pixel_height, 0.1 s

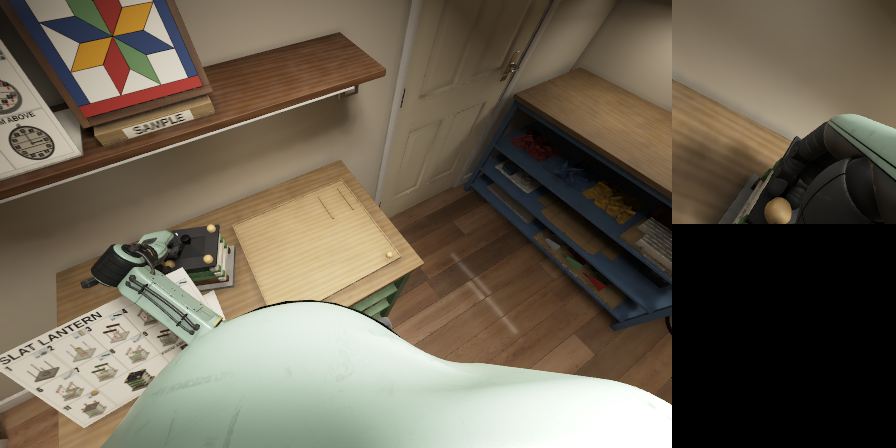R -490 750 359, 0 100 0, -26 0 97, 24, tips 17 34 148, 32 78 150, 8 77 149, -13 50 71. Base. Camera 936, 0 83 55, 100 0 0

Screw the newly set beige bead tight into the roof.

R168262186500500500501t502500500i499500500m501500500r500499505 B500500500
